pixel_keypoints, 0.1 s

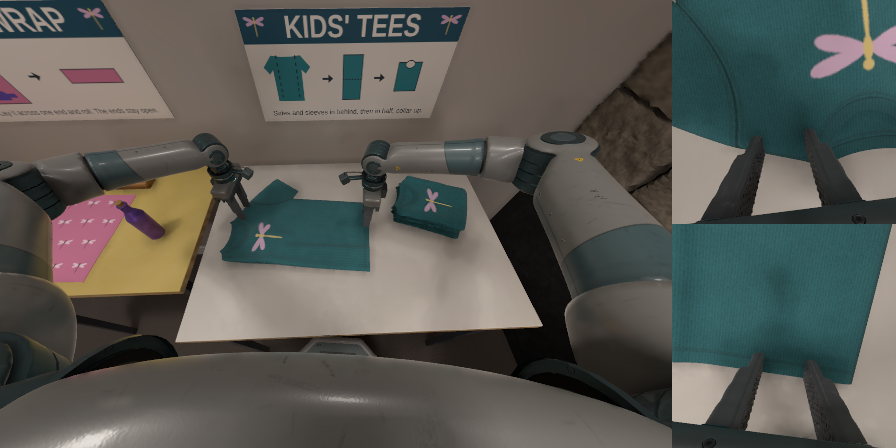R 106 -25 789, 0 55 83, 6 -83 55, 45. L -331 -50 805, 0 56 83, -7 83 -55, 45. Base. Head 3 56. Camera 668, 0 -56 -83

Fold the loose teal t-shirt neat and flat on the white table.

R533458517529502515529480514 L397448518407492516411470515 B500500500
